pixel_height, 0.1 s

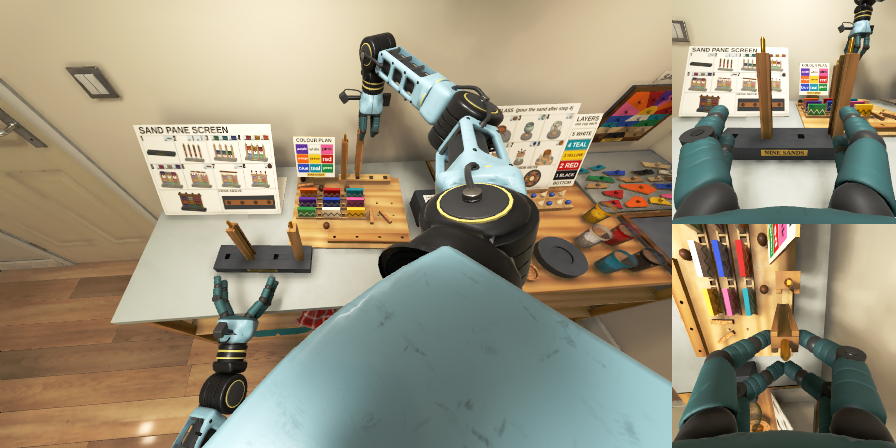R 100 431 652, 0 100 1, 1 -1 100, 20, tips 19 -17 130, 19 19 131, -19 5 126, -19 -5 126. L -225 550 196, 1 -9 100, 100 0 -1, 112, tips 19 66 131, 19 -66 131, -19 -66 131, -19 66 131. Base. Head -49 55. Camera 659, 0 82 57, 100 0 0

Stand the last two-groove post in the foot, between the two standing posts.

R358134248500500500485t500518493i500470486m500487493r500513493 L246283109r500500500 B500500500
